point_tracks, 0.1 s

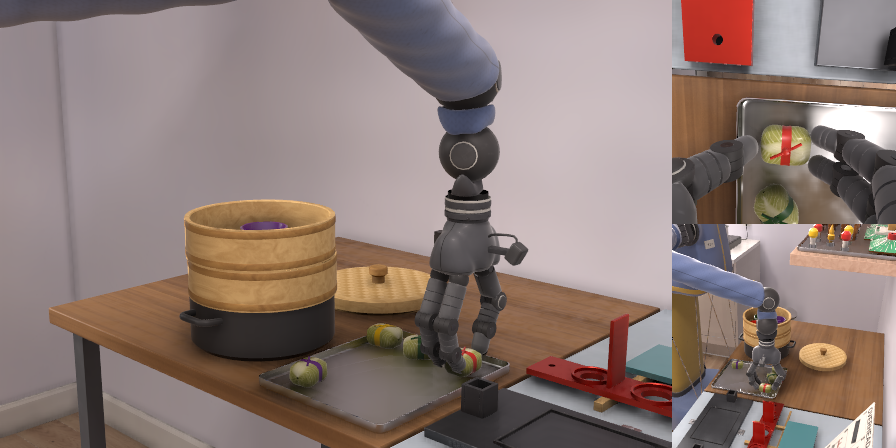R 172 165 1227, 1 98 22, -69 16 -70, 48, tips 0 -36 177, 15 34 178, -15 35 178. Base. Camera 471, -1 -98 -22
0: (465.6, 259.3, 1.201)
1: (478.3, 339.4, 1.251)
2: (448.1, 352.5, 1.203)
3: (0.000, -0.036, 0.177)
4: (0.015, 0.034, 0.178)
5: (-0.015, 0.035, 0.178)
base: (0.000, 0.000, 0.000)

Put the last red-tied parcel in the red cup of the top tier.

0: (464.5, 263.7, 1.202)
1: (475.7, 344.3, 1.249)
2: (449.5, 355.9, 1.208)
3: (0.000, -0.031, 0.177)
4: (0.015, 0.028, 0.178)
5: (-0.015, 0.030, 0.178)
